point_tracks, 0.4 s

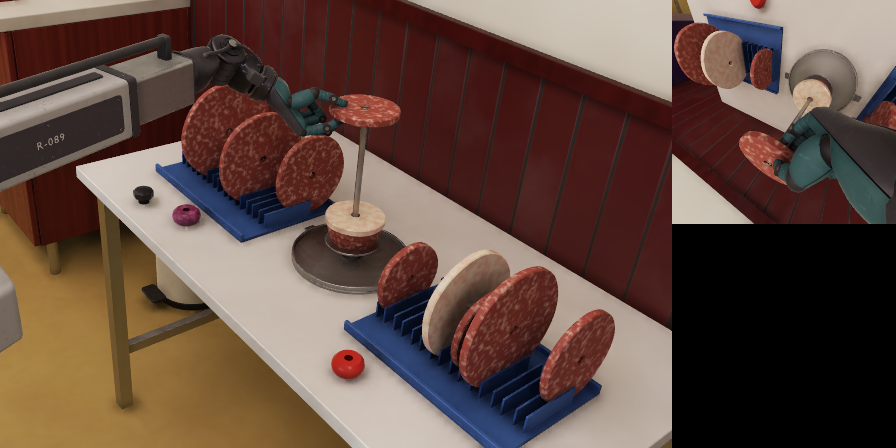R 10 -205 1427, 99 -14 9, 9 90 43, 9, tips 14 37 120, 23 62 122, 5 60 122, -8 29 64, -17 31 57. Base. Camera 886, 7 -85 -52
0: (274.6, 117.7, 1.416)
1: (340.1, 101.4, 1.421)
2: (341.5, 116.9, 1.434)
3: (0.014, 0.037, 0.120)
4: (0.023, 0.062, 0.122)
5: (0.005, 0.060, 0.122)
6: (-0.008, 0.029, 0.064)
7: (-0.017, 0.031, 0.057)
base: (0.000, 0.000, 0.000)

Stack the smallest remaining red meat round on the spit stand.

0: (273.9, 141.9, 1.440)
1: (338.5, 128.0, 1.447)
2: (339.5, 138.4, 1.456)
3: (0.015, 0.058, 0.110)
4: (0.022, 0.051, 0.119)
5: (0.005, 0.046, 0.115)
6: (-0.008, 0.029, 0.063)
7: (-0.017, 0.031, 0.058)
